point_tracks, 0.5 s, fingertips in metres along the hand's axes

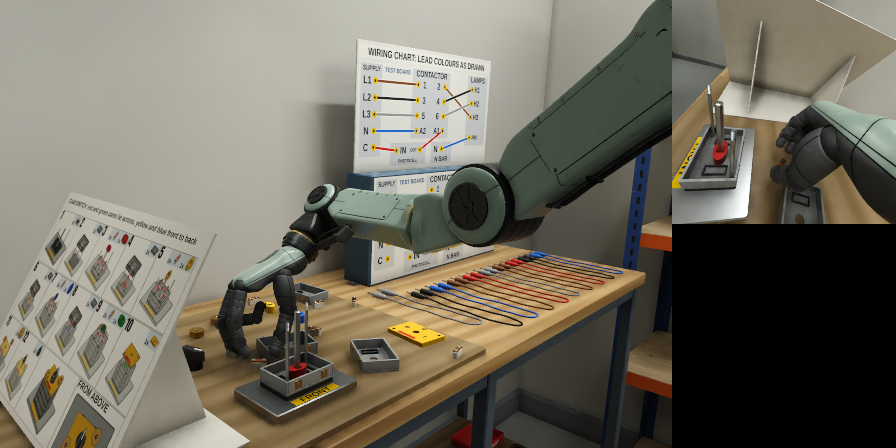R -119 190 851, 0 99 -16, -93 -6 -37, 31, tips 19 31 148, 31 82 150, 9 81 150, -13 49 80. Base. Camera 399, 2 -98 -19
0: (260.4, 268.2, 0.870)
1: (274.3, 345.1, 0.861)
2: (242.1, 345.7, 0.842)
3 thumb: (0.019, 0.031, 0.148)
4 index: (0.031, 0.082, 0.150)
5 middle: (0.009, 0.081, 0.150)
6 ring: (-0.013, 0.049, 0.080)
base: (0.000, 0.000, 0.000)

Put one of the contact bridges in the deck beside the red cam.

0: (260.2, 276.6, 0.874)
1: (274.4, 353.2, 0.863)
2: (242.4, 354.1, 0.845)
6 ring: (-0.013, 0.048, 0.079)
